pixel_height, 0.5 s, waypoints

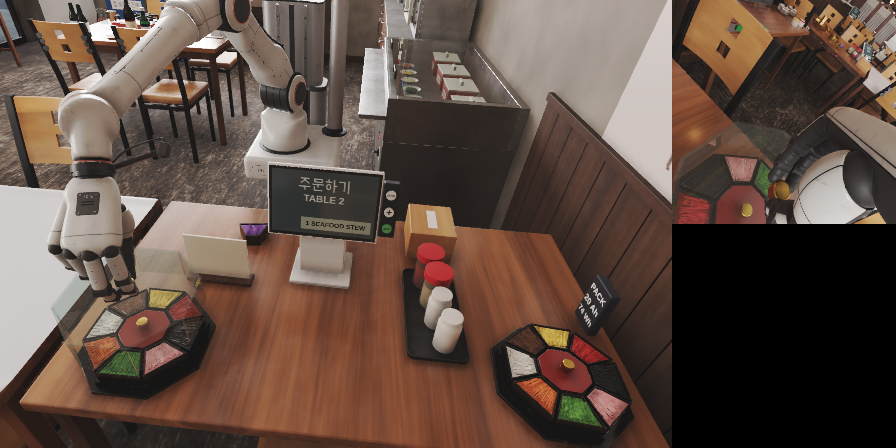R -360 541 521, 1 100 1, 17 0 -99, 16, tips 21 46 176, 34 84 178, 8 84 178, -15 61 79, -31 59 72. Base. Camera 719, 3 60 80, 100 -5 0

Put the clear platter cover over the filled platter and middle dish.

R128287161498501498485t503529489i496482493m500486494r500501500l501500500
